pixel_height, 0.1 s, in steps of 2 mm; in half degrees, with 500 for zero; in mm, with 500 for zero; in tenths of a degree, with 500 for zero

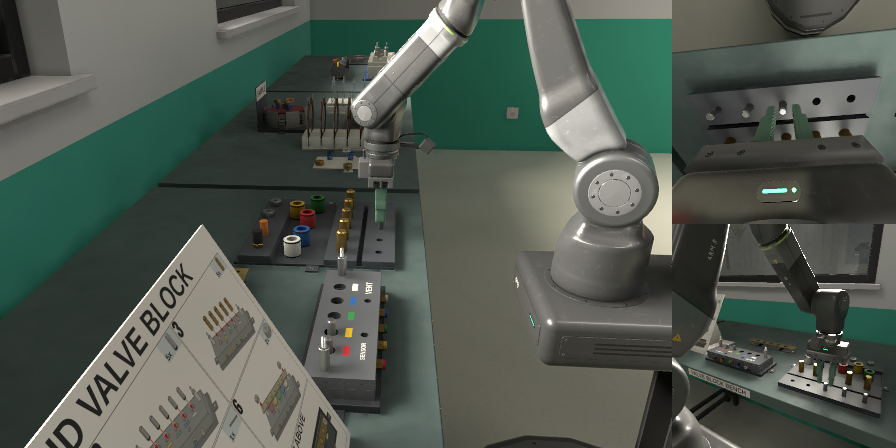R 86 444 1087, 0 100 0, -10 0 -99, 24. Base. Camera 1316, 0 40 92, 100 1 0

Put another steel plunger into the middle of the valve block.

R380217431500500500476 B500500500
